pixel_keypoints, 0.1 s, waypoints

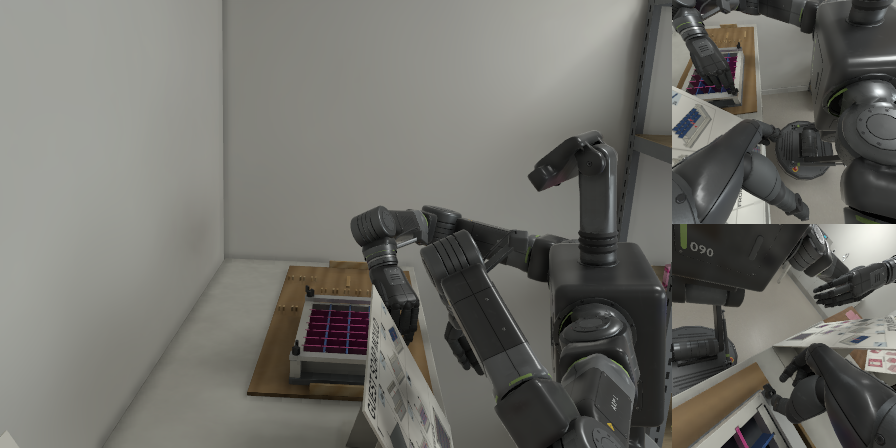R 125 218 1323, -3 97 25, 41 24 -88, 11, tips 15 29 124, 15 65 126, 6 44 74, -10 40 66, -21 39 59. L 258 214 1026, 52 86 2, 11 -4 -99, 96, tips 15 12 123, 21 -106 124, 4 -106 125, -13 -107 122, -28 -104 102. Base. Camera 659, 4 -97 -25

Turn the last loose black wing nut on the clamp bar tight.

R566579499555663497571671502t500500500i500500500m500500500r500500500l500500500 L629609500684721500656702500 B500500500
